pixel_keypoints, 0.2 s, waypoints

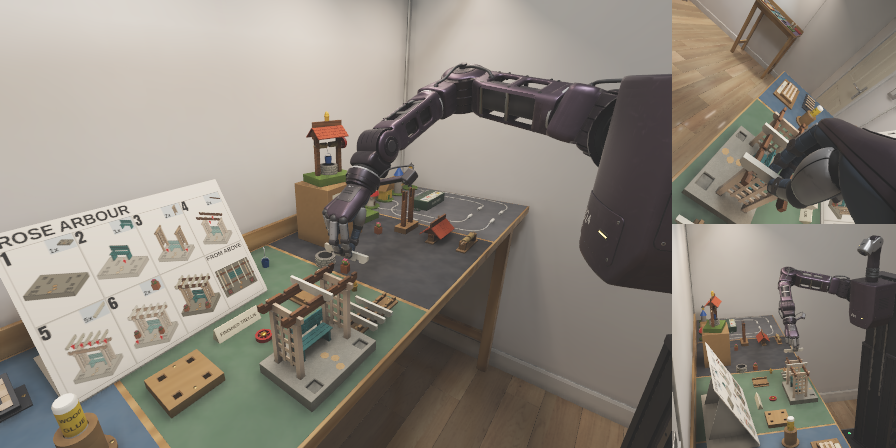R 22 47 624, 0 94 33, -68 24 -70, 1, tips 13 32 104, 20 45 106, 6 47 105, -8 35 48, -17 33 45. Base. Camera 471, -3 -93 -38

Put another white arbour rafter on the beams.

R487440417492542423485546428t502516494i498491496m499493497r500500500l500501500 B500500500
